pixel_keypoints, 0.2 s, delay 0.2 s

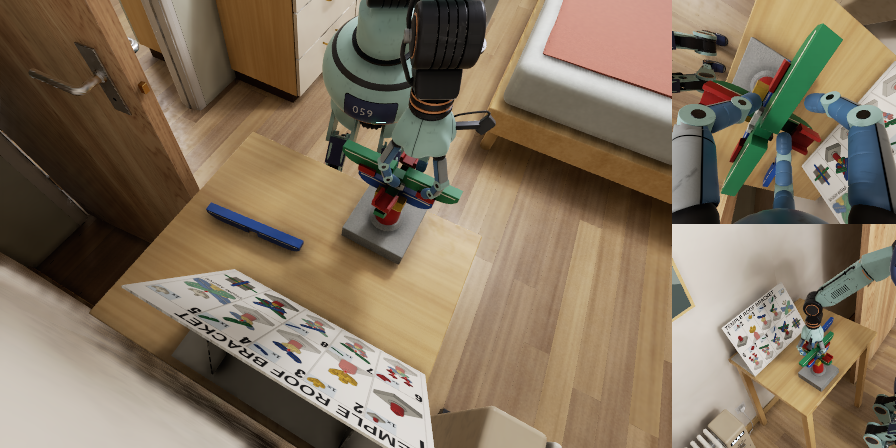R 136 -78 635, 3 57 82, -47 73 -49, 49, tips 0 -34 146, 28 16 146, -28 16 146. Camera 709, 5 -50 -87

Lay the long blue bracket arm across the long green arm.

R586328447582396458566437456t500500500i500500500m500500500
